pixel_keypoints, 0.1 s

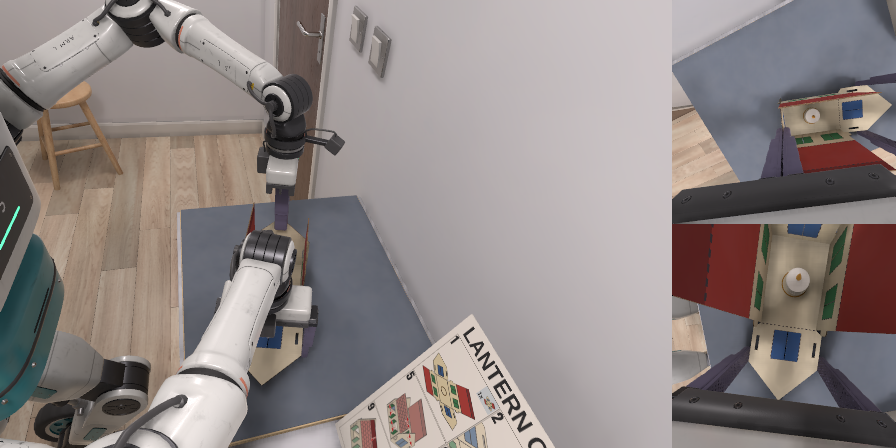R -121 214 715, -13 66 74, 99 9 9, 122. L -108 -4 801, -13 74 66, 0 67 -74, 0. Camera 679, 13 -73 -67

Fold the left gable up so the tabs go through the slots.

R431627467393658490471667490 L447423500444501503445494497
